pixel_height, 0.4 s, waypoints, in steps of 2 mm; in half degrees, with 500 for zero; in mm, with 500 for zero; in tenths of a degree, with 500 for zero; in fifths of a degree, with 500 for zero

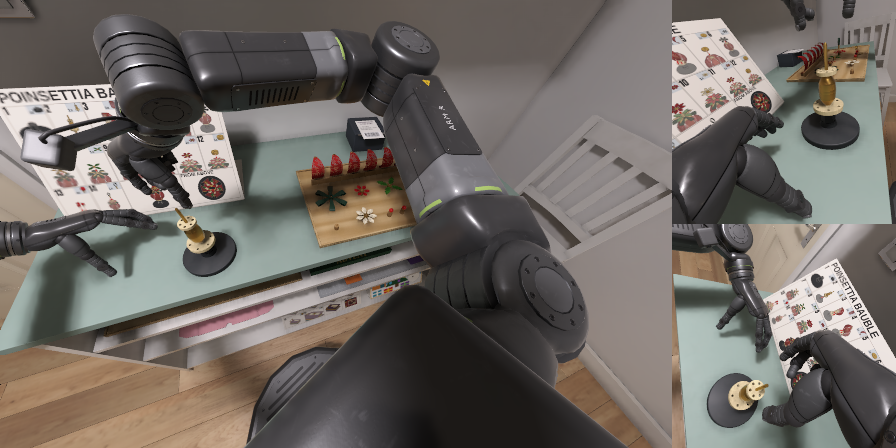R -272 296 272, -1 100 0, -91 -1 41, 54, tips 15 7 126, 22 88 127, 5 65 118, -10 40 66, -21 39 59. L -414 448 249, 54 84 -1, -46 29 -84, 96, tips 15 12 123, 21 -106 124, 4 -106 125, -13 -107 122, -28 -104 102. Base. Head -43 49. Camera 1309, 6 80 60, 100 -7 0

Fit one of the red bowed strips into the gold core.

R165193506500500500518t500481498i493518497m501480458r500500500l500500500 L130246430499499501500 B500500500
